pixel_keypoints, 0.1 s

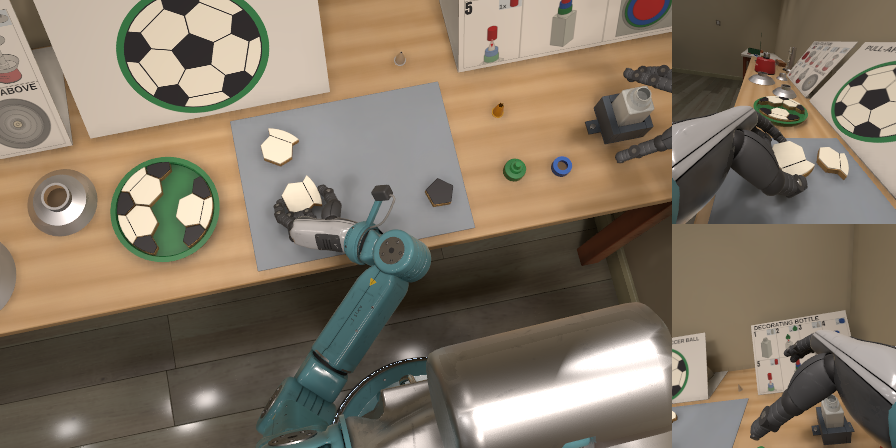R 407 -151 1154, -78 -5 62, 15 -98 12, 96, tips 15 -12 123, 21 106 124, 4 106 125. L -56 -42 1346, -26 -57 78, 94 -32 8, 36, tips 15 -11 124, 15 -81 125, 6 -44 68. Base. Camera 1352, 0 -25 -97

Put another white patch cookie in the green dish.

R871332500 L461534497465462497441469499t500495500i500504500m500500499
